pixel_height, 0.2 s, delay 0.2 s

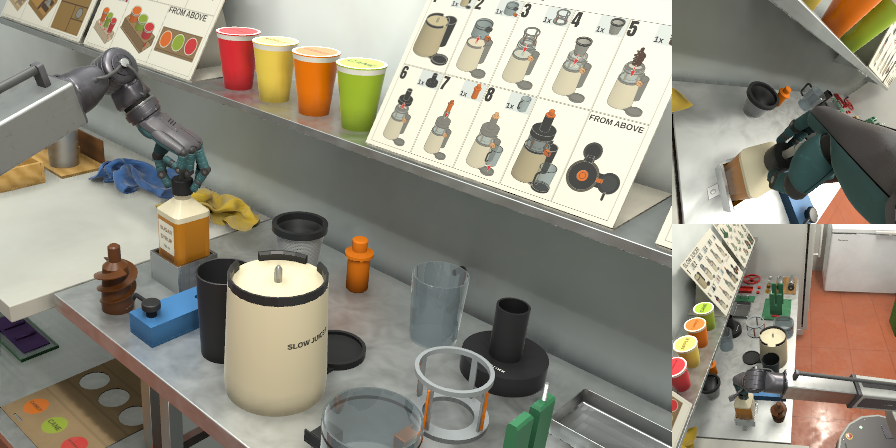R -254 517 1290, 0 100 2, 99 0 -11, 37, tips 14 21 122, 24 73 123, 5 72 122, -8 30 71, -17 30 62. Base. Camera 711, 2 41 91, 100 -6 0

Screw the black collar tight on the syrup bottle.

R182181194500397498499t501499500i500498500m501499501r499502506l499503509 B500500500
